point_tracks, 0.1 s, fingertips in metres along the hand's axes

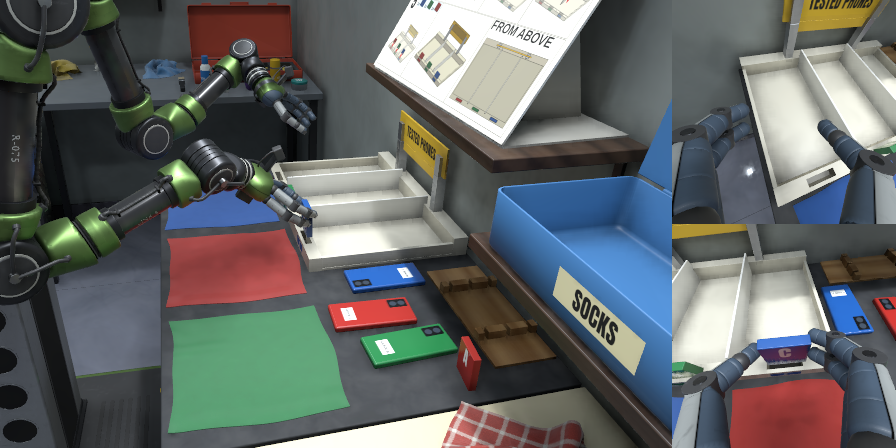R -65 -30 1173, 77 46 45, 23 45 -86, 50, tips 0 -33 145, 12 34 147, -12 34 147. L -80 -258 1495, 74 64 19, -13 43 -89, 75, tips 0 47 146, 12 -46 147, -12 -46 147. Base. Camera 625, 3 -88 -47
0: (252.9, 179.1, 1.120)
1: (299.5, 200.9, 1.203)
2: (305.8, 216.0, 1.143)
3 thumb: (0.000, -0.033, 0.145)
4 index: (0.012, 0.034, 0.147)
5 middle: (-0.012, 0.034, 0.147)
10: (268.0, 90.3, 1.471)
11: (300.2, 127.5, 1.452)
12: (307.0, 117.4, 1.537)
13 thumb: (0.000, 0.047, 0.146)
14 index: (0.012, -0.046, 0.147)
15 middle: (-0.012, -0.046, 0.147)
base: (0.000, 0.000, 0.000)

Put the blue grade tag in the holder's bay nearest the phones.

0: (252.5, 183.7, 1.129)
1: (299.3, 206.4, 1.207)
2: (304.3, 218.5, 1.159)
3 thumb: (0.000, -0.023, 0.143)
4 index: (0.012, 0.026, 0.146)
5 middle: (-0.012, 0.025, 0.146)
10: (267.9, 90.3, 1.471)
11: (300.1, 127.5, 1.451)
12: (307.0, 117.4, 1.537)
